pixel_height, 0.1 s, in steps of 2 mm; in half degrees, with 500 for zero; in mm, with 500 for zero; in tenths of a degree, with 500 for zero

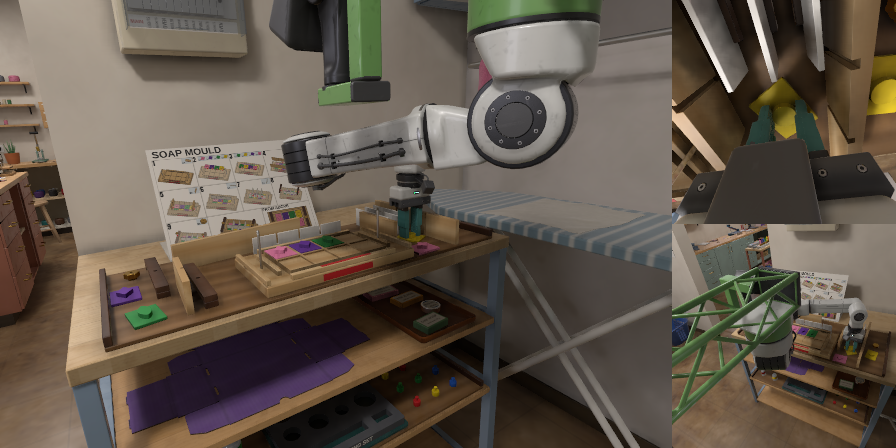R 179 295 975, 0 100 0, 88 0 48, 27. Base. Camera 1162, -1 26 97, 100 5 0

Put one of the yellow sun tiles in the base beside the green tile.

R409226440500500500486 B500500500
